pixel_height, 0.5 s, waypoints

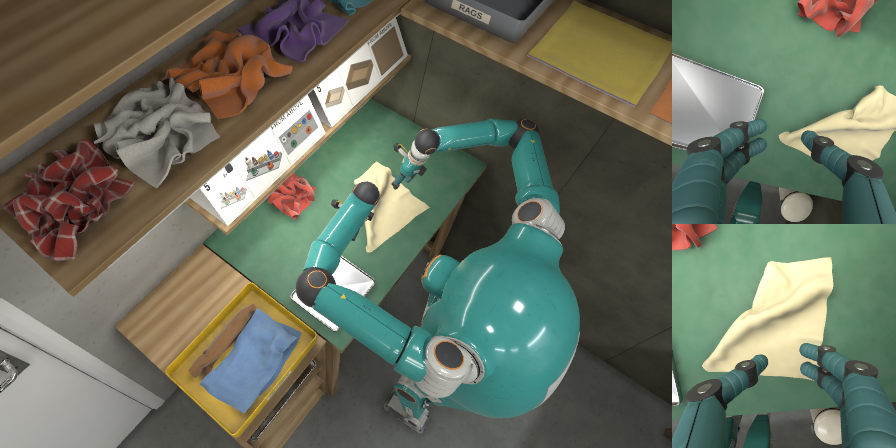R 236 1275 922, -18 98 10, 68 5 73, 34, tips 0 -26 146, 12 25 147, -12 25 147. L 71 1261 740, -10 98 17, 35 -13 93, 37, tips 0 28 146, 12 -27 146, -12 -27 147. Base. Camera 1422, 1 86 51, 100 -1 0

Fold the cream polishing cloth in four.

R403175148498505496501t500500500i500500500m500501500 L359220154500516501500t500500500i500500500m500500500 B500500500
